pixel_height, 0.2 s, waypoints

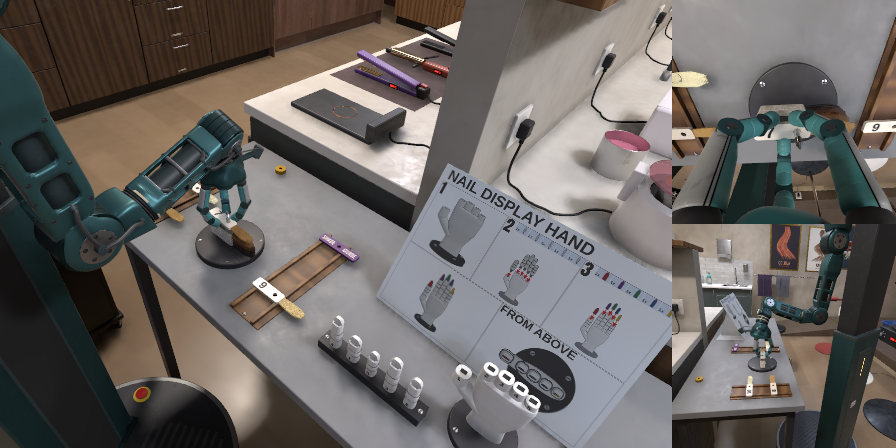R -187 627 731, 1 100 -2, 29 -2 -96, 22, tips 0 -15 153, 13 7 154, -24 14 154. Base. Camera 701, 5 66 75, 100 -8 0

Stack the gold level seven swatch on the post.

R228217061500500500485t500501500i498499499m517490493 B500500500
